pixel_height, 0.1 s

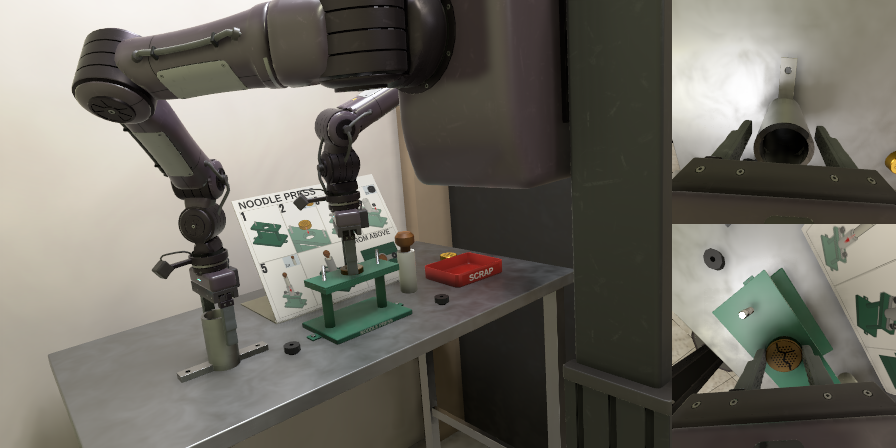R -2 296 1025, 0 100 0, -9 0 100, 47. L -255 356 890, 0 100 0, -57 0 82, 82. Base. Camera 421, -2 20 98, 99 11 0

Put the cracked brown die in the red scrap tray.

R351264125500500500484 L220330065 B500500500
